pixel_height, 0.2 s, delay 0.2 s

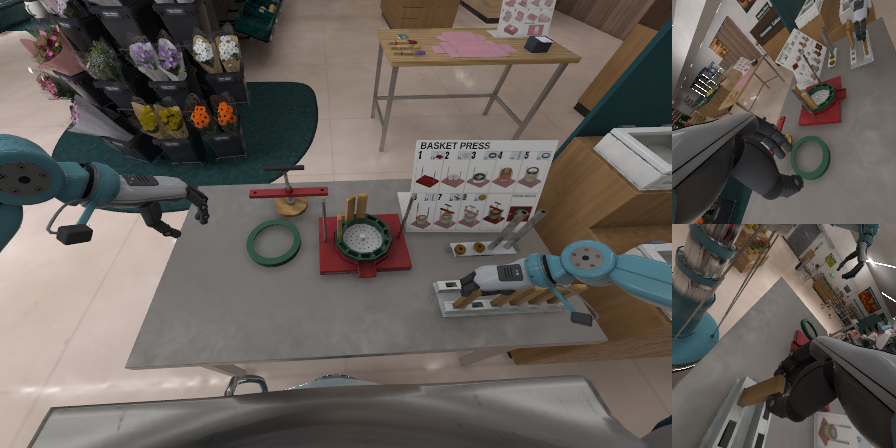R 332 569 228, 0 99 14, -99 -3 15, 19, tips 15 25 124, 24 66 126, 7 51 125. L -290 384 290, 0 100 0, -67 0 -74, 35, tips 15 -22 124, 24 -72 125, 7 -72 125. Base. Head -3 53. Camera 696, 0 80 60, 100 0 0

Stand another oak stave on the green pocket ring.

R473290129500500500481t501512498i499494499m499495497 Lt500500500m500499500
